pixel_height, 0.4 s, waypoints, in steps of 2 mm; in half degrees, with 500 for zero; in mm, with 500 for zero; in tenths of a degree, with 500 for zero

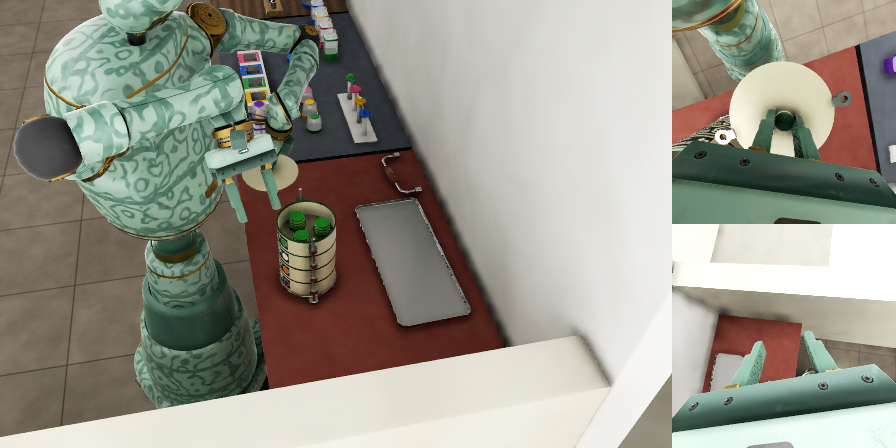R -124 781 807, 29 82 -49, -86 0 -52, 54. L -159 1102 1307, -22 97 9, 34 -1 94, 25. Base. Camera 2134, 1 71 70, 100 -2 0

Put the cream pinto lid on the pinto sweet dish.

R258208677500500500500 L277170538500499501475 B500500500
